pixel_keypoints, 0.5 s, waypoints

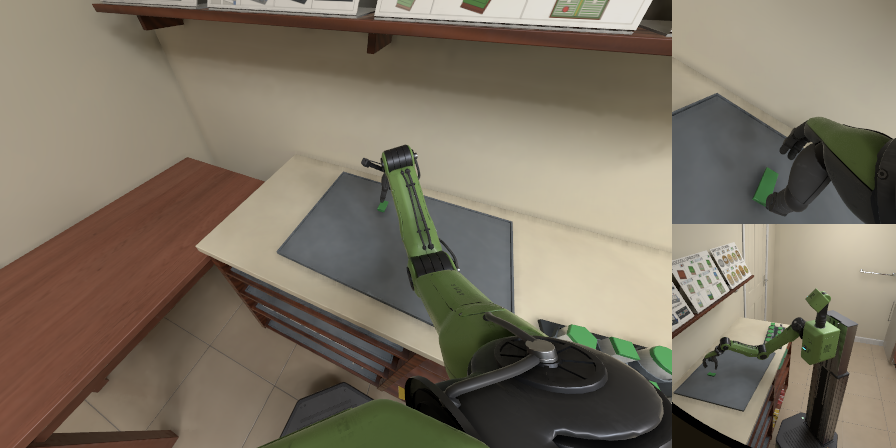R 174 -111 781, -7 64 77, 44 -67 60, 59, tips 15 10 125, 23 84 125, 6 84 125, -10 40 66. Base. Head -18 48. Camera 592, 0 -67 -74

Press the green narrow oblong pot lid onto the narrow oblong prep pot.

R556425545543476536551454544t500493500i500506500m500506500r500500500 B500500500 E501500
